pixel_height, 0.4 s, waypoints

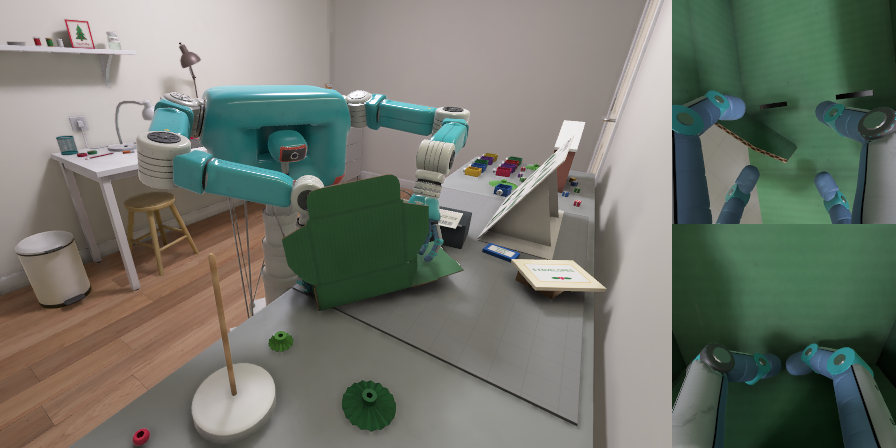R -44 447 618, 3 100 -4, -51 -2 -86, 10, tips 0 -12 117, 12 0 118, 0 11 119, -11 0 118. L 178 374 654, -19 94 -30, -73 6 68, 65, tips 0 40 123, 46 0 121, 0 -38 123, -45 0 121. Base. Camera 464, 1 43 90, 100 -2 0

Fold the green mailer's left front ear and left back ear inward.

R312286015500500500490t501517489i468500471m502469470r528500477 L410241095513526483505t500502500i497500502m500497500r503500502 B500500500
